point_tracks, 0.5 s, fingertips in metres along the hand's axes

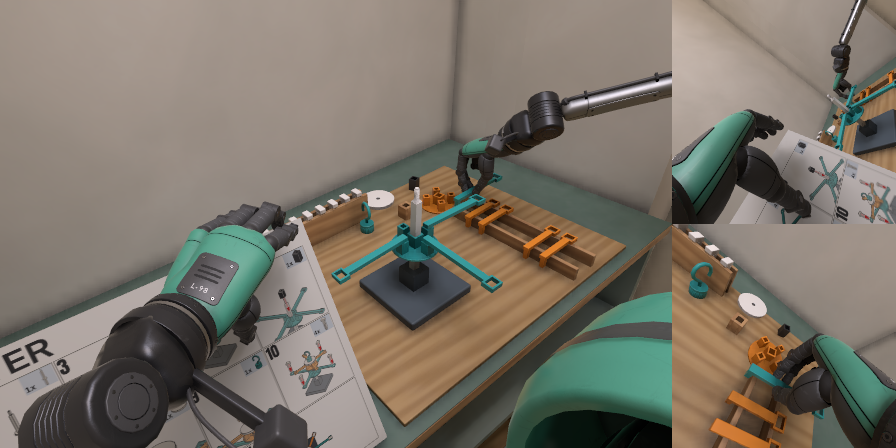R 285 -77 913, 4 77 63, -60 -49 63, 6, tips 15 35 125, 23 57 126, 6 57 125, -10 40 61, -21 40 55. L -72 58 449, 8 22 97, -32 93 -18, 96, tips 15 12 123, 21 -106 124, 4 -106 125, -13 -107 122, -28 -104 102. Base. Camera 565, -9 -81 -57
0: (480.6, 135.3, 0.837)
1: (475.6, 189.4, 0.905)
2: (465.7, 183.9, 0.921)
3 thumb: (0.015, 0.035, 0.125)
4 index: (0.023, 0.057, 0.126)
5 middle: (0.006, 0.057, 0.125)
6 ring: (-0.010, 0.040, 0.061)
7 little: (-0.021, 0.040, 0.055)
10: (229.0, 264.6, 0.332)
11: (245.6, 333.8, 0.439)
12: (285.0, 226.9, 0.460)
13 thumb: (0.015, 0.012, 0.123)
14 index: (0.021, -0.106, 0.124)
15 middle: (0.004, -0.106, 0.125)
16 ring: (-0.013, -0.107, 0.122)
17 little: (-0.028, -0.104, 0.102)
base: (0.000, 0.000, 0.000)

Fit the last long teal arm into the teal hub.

0: (454.1, 119.5, 0.760)
1: (450.9, 178.6, 0.831)
2: (440.4, 176.8, 0.837)
3 thumb: (0.017, 0.061, 0.113)
4 index: (0.021, 0.043, 0.121)
5 middle: (0.005, 0.045, 0.119)
6 ring: (-0.010, 0.041, 0.057)
7 little: (-0.021, 0.041, 0.052)
10: (228.9, 264.9, 0.332)
11: (245.5, 334.0, 0.439)
12: (284.9, 227.1, 0.460)
